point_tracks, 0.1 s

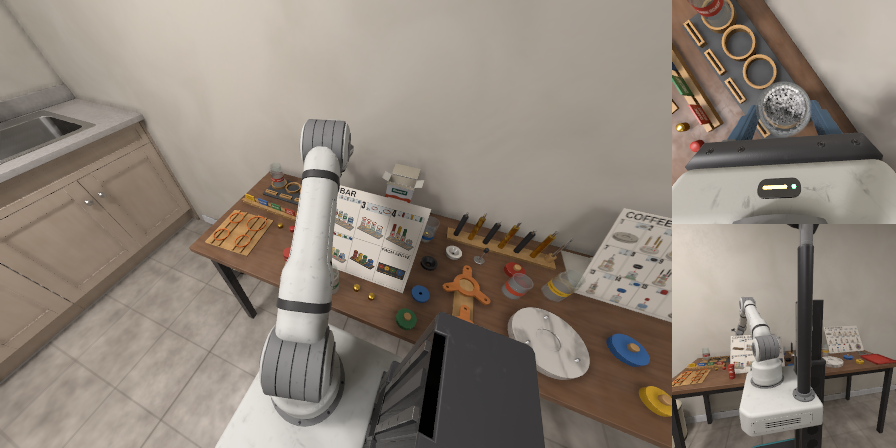R -41 -191 1050, -27 32 91, 81 -43 39, 72. Base. Head -66 47. Camera 757, 0 -68 -73
0: (332.9, 164.7, 0.941)
1: (316.8, 183.3, 1.031)
2: (334.2, 175.8, 1.068)
base: (0.000, 0.000, 0.000)
head: (-1.149, 0.820)

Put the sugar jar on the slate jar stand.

0: (331.9, 166.0, 0.947)
1: (317.0, 184.0, 1.040)
2: (332.4, 177.2, 1.073)
head: (-1.148, 0.820)
